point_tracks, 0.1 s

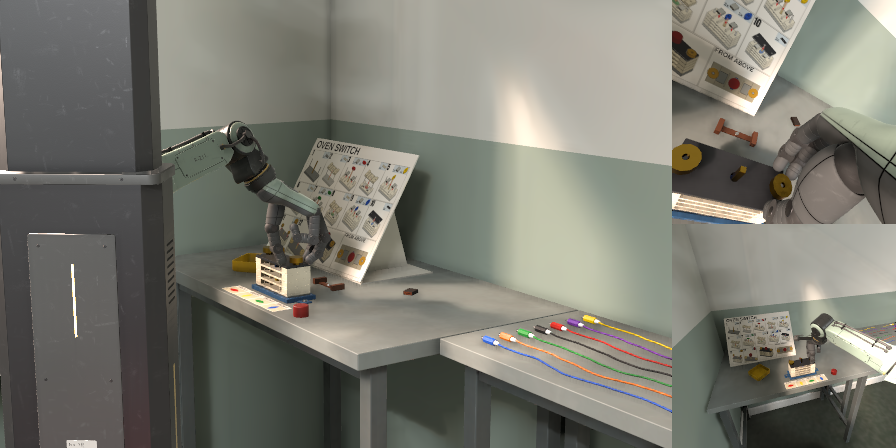R -81 62 2107, 1 98 19, 97 -5 24, 35, tips 19 29 149, 31 83 150, 8 84 150, -13 49 79. Base. Camera 545, 0 -98 -19
0: (293.3, 194.5, 2.085)
1: (280.6, 254.9, 2.101)
2: (307.8, 253.3, 2.114)
3: (0.019, 0.029, 0.149)
4: (0.031, 0.083, 0.150)
5: (0.008, 0.084, 0.150)
6: (-0.013, 0.049, 0.079)
base: (0.000, 0.000, 0.000)

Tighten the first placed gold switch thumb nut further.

0: (293.4, 194.5, 2.084)
1: (282.7, 255.5, 2.095)
2: (305.7, 252.8, 2.118)
3: (0.019, 0.030, 0.149)
4: (0.031, 0.082, 0.150)
5: (0.008, 0.083, 0.150)
6: (-0.013, 0.049, 0.080)
